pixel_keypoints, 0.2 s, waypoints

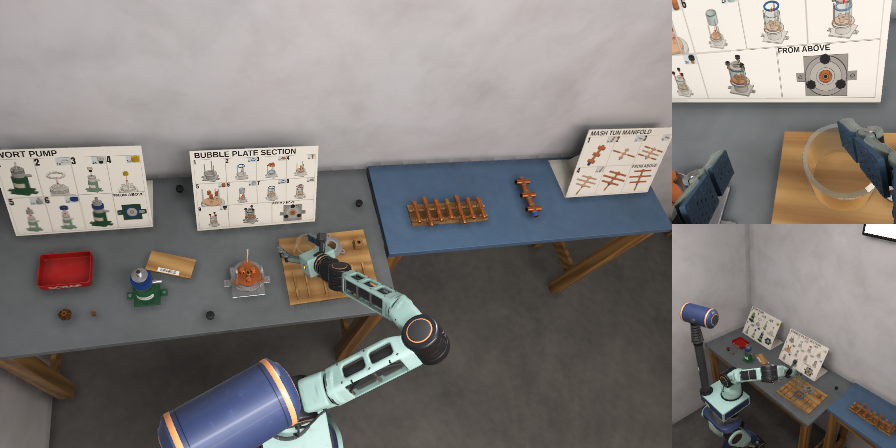R -131 67 1638, -50 -29 81, 85 -36 40, 101. Base. Camera 1598, 18 -47 -86

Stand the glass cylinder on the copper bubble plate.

R477541509447529513480515509 B500500500
